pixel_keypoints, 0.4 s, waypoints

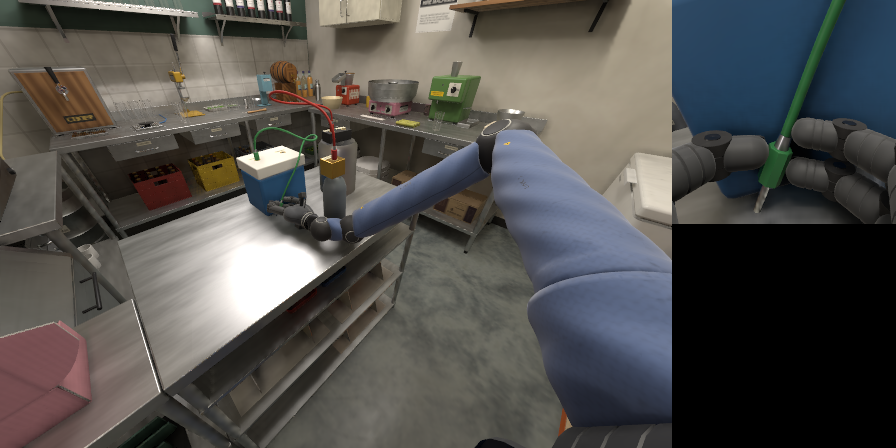R -216 -84 875, -66 -38 65, 73 -11 67, 13, tips 0 -22 157, 15 15 161, -15 13 160. Base. Camera 1344, 0 -80 -60

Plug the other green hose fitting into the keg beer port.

R460482500441466507446466496t500520490i500484491m500485491 B500500500
